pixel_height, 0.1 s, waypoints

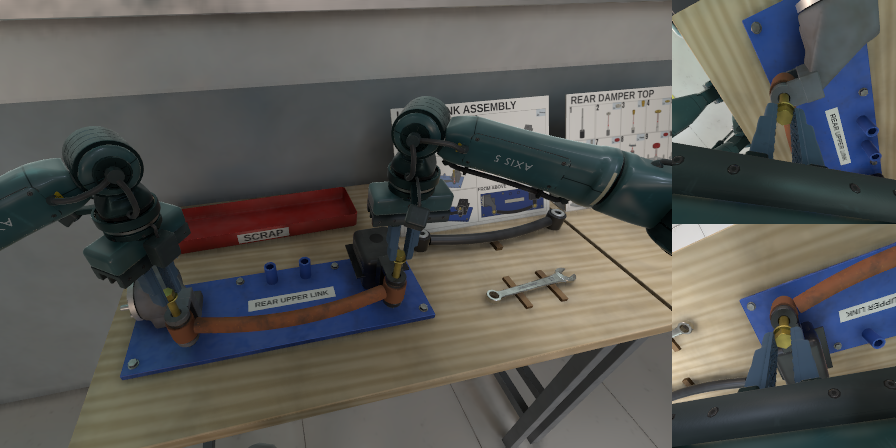R 104 372 391, 0 100 0, -99 0 -11, 16. L -247 378 313, 0 100 -1, 38 1 93, 16. Base. Head -11 39. Camera 538, 0 63 78, 100 0 0

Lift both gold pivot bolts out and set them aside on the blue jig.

R401231207500501500484 L156273196500502500484 B500500500 E501500
